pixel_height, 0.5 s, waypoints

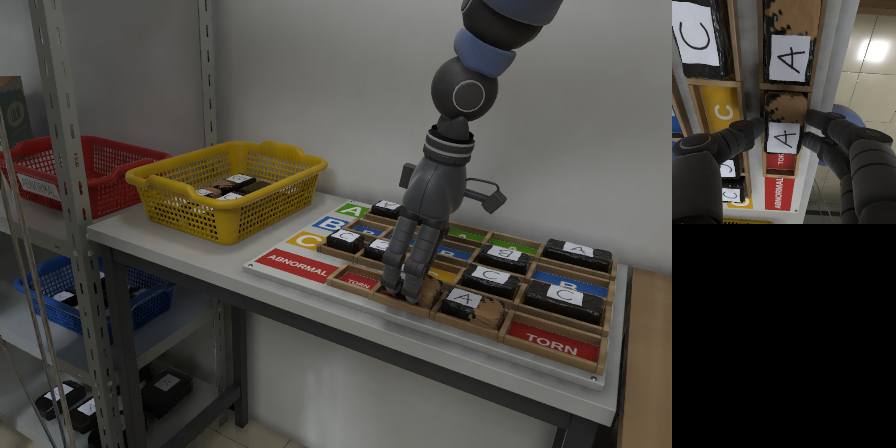R 127 350 653, -11 99 8, -49 1 -87, 44, tips 0 -34 176, 15 33 178, -15 32 178. Base. Camera 398, 2 39 92, 100 -5 0

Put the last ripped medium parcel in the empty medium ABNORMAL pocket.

R410278041492500489485t500508498i500494499m500494499 B500500500
